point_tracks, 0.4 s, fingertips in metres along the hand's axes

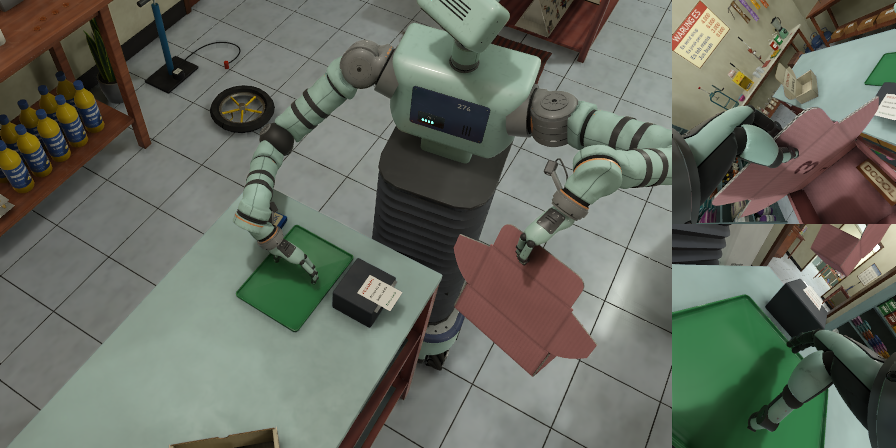R -101 115 1586, 2 59 81, 87 38 -30, 81, tips 13 -17 100, 18 96 101, 3 96 102. L 355 58 1186, -9 63 77, 75 -47 47, 0, tips 14 -33 104, 19 -43 106, 4 -44 104. Base. Camera 2180, 2 -59 -80
0: (291.2, 241.3, 1.489)
1: (277.8, 260.5, 1.601)
2: (311.9, 276.7, 1.571)
3 thumb: (0.013, -0.017, 0.100)
4 index: (0.018, 0.096, 0.101)
5 middle: (0.003, 0.096, 0.102)
10: (545.9, 212.6, 1.094)
11: (527.1, 251.2, 1.191)
12: (520.6, 256.4, 1.182)
13 thumb: (0.014, -0.033, 0.104)
14 index: (0.019, -0.043, 0.106)
15 middle: (0.004, -0.044, 0.104)
base: (0.000, 0.000, 0.000)

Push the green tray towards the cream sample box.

0: (311.8, 216.3, 1.534)
1: (298.6, 235.8, 1.648)
2: (332.2, 250.5, 1.617)
4 index: (0.018, 0.095, 0.100)
5 middle: (0.003, 0.096, 0.101)
10: (545.9, 212.2, 1.094)
11: (527.0, 250.9, 1.191)
12: (520.6, 256.1, 1.181)
13 thumb: (0.016, -0.052, 0.096)
14 index: (0.016, -0.032, 0.102)
15 middle: (0.004, -0.038, 0.101)
